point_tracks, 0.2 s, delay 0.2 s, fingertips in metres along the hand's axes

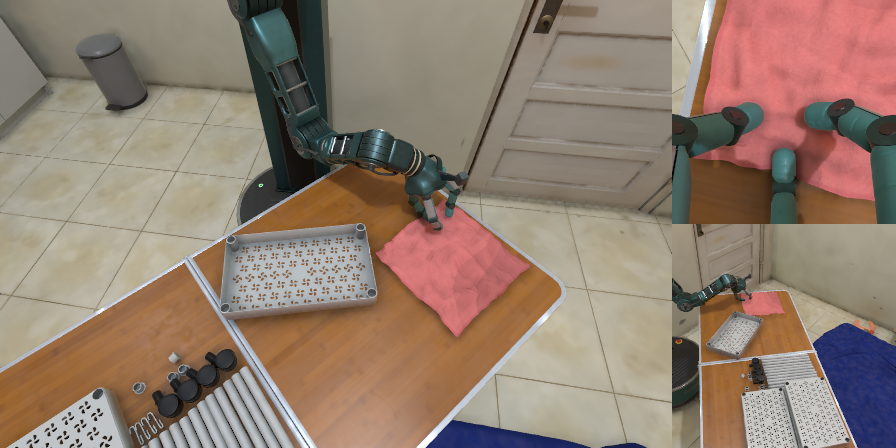R 240 -15 845, 42 74 53, -87 50 -1, 35, tips 0 -26 152, 22 13 152, -22 13 152. Camera 1394, -3 -59 -81
0: (422.4, 175.1, 0.781)
1: (447.5, 210.6, 0.845)
2: (427.2, 222.3, 0.845)
3 thumb: (0.000, -0.026, 0.152)
4 index: (0.022, 0.013, 0.152)
5 middle: (-0.022, 0.013, 0.152)

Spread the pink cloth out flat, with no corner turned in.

0: (420.8, 177.9, 0.790)
1: (445.9, 212.7, 0.854)
2: (425.5, 224.5, 0.854)
4 index: (0.023, 0.013, 0.152)
5 middle: (-0.023, 0.014, 0.153)
